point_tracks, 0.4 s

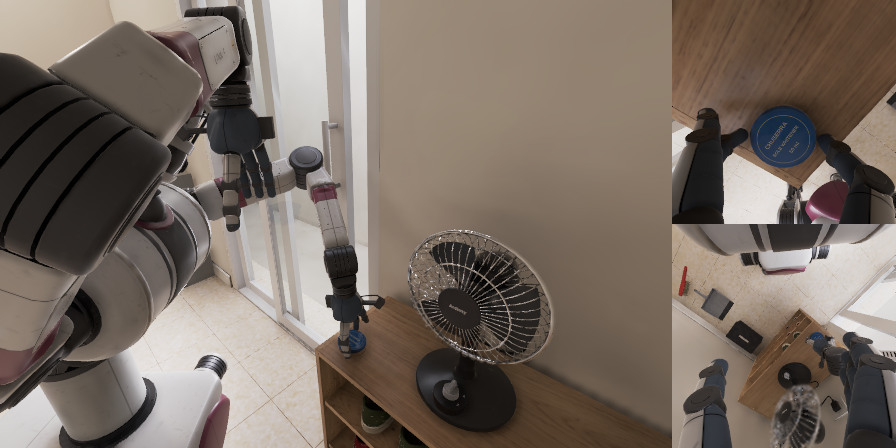R -145 -35 507, 5 92 39, 2 -39 92, 126, tips 0 -75 145, 23 74 147, 0 74 147, -23 74 147. L 42 303 821, 13 92 37, -27 40 -88, 80, tips 0 49 144, 23 -82 144, 0 -49 146, -23 -78 145. Camera 629, -5 -92 -39
0: (233.9, 125.2, 0.460)
1: (231.9, 218.5, 0.440)
2: (257.9, 188.8, 0.574)
3: (0.000, -0.075, 0.145)
4: (0.023, 0.074, 0.147)
5: (0.000, 0.074, 0.147)
6: (-0.023, 0.074, 0.147)
10: (345.3, 300.0, 0.776)
11: (346.2, 351.7, 0.777)
12: (354.9, 324.4, 0.865)
13: (0.000, 0.049, 0.144)
14: (0.023, -0.082, 0.144)
15: (0.000, -0.049, 0.146)
16: (-0.023, -0.078, 0.145)

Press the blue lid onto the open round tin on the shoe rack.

0: (233.9, 125.3, 0.460)
1: (231.9, 218.6, 0.440)
2: (257.9, 188.8, 0.574)
10: (345.4, 299.9, 0.776)
11: (345.4, 354.5, 0.769)
12: (355.7, 322.2, 0.873)
13: (0.000, 0.060, 0.144)
14: (0.023, -0.099, 0.132)
15: (0.000, -0.058, 0.146)
16: (-0.023, -0.100, 0.131)
